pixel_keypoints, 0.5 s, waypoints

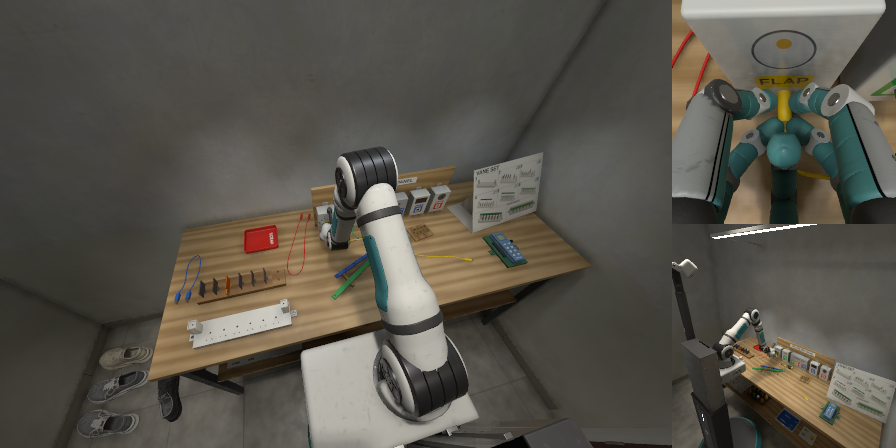R -31 28 1064, -16 -12 98, 69 70 19, 20, tips 0 -23 147, 19 -6 147, 5 9 144, 12 -17 94, -9 0 144. Base. Head -14 49. Camera 878, 0 -66 -75

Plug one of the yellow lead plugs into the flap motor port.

R496517497491507499494512496t500500500i500500500m496492495r500500500l508501496 B500500500 E500500
